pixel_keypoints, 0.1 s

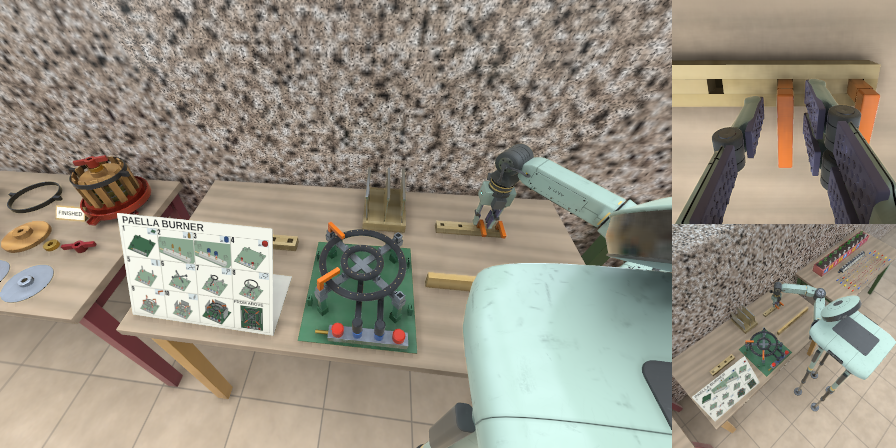R 484 -13 987, 4 64 76, 99 8 -12, 30. Base. Camera 785, -3 -70 -72

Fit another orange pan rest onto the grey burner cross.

R657456505641494503648495506 B500500500
